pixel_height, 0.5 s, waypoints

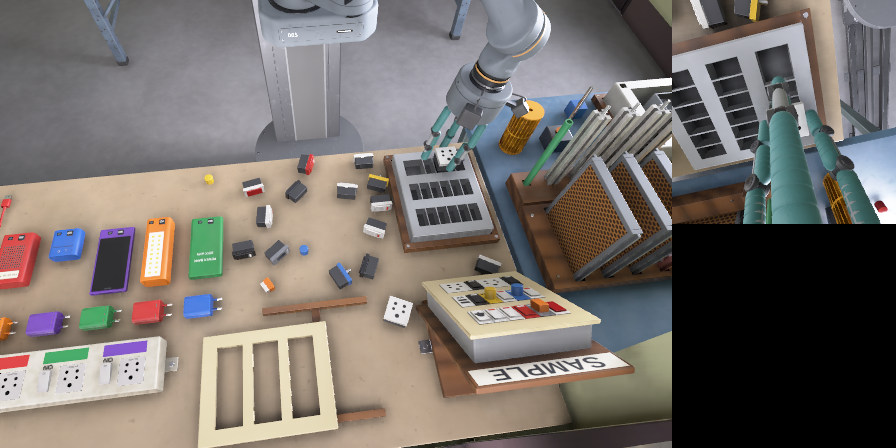R 229 695 567, -18 98 -2, -59 -9 80, 52. Base. Camera 773, 0 87 49, 100 -1 0

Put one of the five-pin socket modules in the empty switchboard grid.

R439157066500500500491 B500500500
